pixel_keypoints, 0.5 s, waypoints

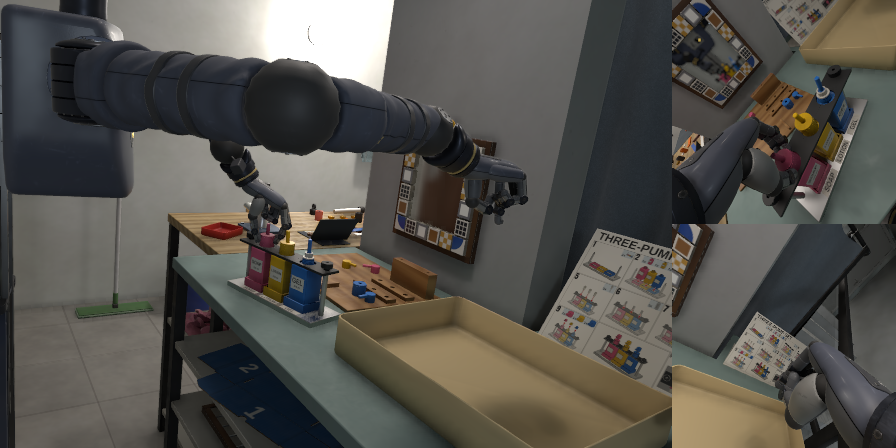R 273 -10 910, 28 88 39, 87 -40 28, 0, tips 21 44 80, 18 47 124, 6 44 75, -10 40 66, -22 39 60. L -157 31 1243, -12 97 22, -96 -6 -26, 24, tips 15 -27 124, 23 -66 125, 6 -66 124, -10 -41 57, -22 -42 51. Base. Camera 456, 12 -97 -22

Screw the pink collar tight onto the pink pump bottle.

R651393501657496501667489501t500500500i500501501m500500500r500500500l500499500 L436448502426522512435526492t503473491i498512497m500510497r500498499l500500500 B500500500
